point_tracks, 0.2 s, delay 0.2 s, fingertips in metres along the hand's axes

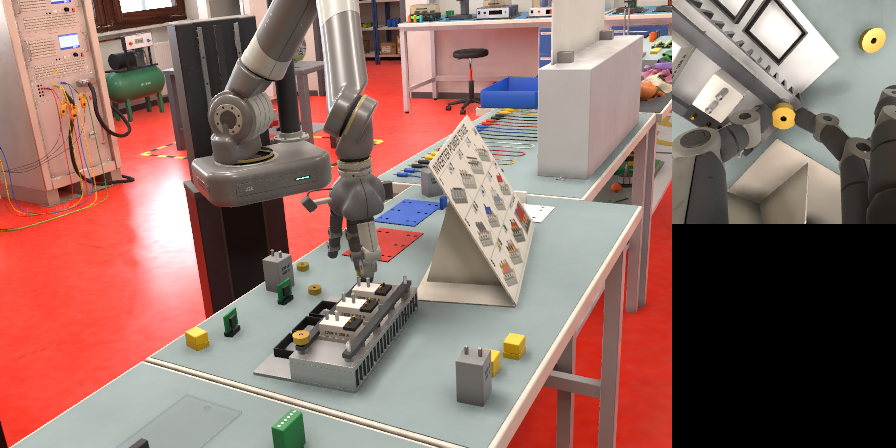R 49 77 1326, 9 94 34, -27 -30 91, 20, tips 0 -23 175, 30 102 174, 0 20 178, -30 104 173. Base. Camera 606, -8 -94 -34
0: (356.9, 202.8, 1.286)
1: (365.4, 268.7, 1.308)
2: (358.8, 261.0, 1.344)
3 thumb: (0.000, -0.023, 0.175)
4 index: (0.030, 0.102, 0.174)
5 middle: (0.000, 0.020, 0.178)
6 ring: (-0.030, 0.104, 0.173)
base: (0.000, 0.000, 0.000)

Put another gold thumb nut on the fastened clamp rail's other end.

0: (357.3, 204.9, 1.286)
1: (371.5, 270.0, 1.310)
2: (353.0, 263.9, 1.344)
3 thumb: (0.000, -0.028, 0.175)
5 middle: (0.000, 0.024, 0.178)
6 ring: (-0.030, 0.100, 0.175)
